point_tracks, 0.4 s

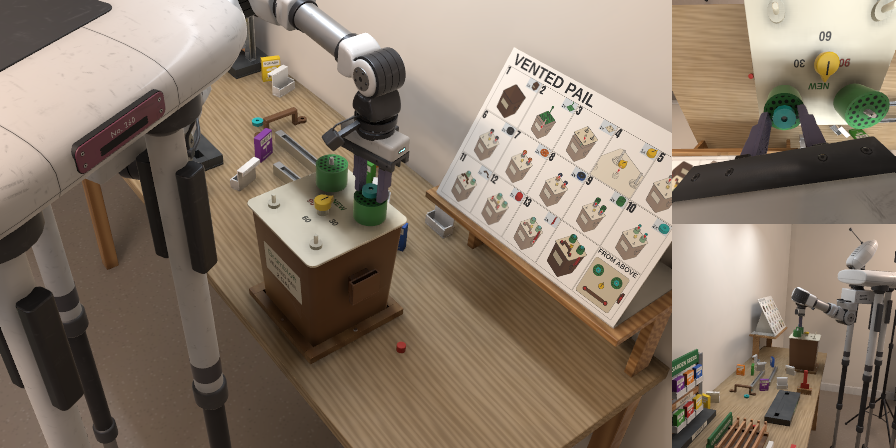R 60 -60 1318, -2 76 65, -74 -45 50, 38. Base. Camera 1117, 1 -76 -65
0: (374.2, 128.7, 1.240)
1: (383.5, 194.9, 1.303)
2: (357.6, 180.5, 1.332)
base: (0.000, 0.000, 0.000)

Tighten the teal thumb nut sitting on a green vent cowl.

0: (374.1, 128.6, 1.239)
1: (374.8, 190.0, 1.312)
2: (365.8, 185.1, 1.322)
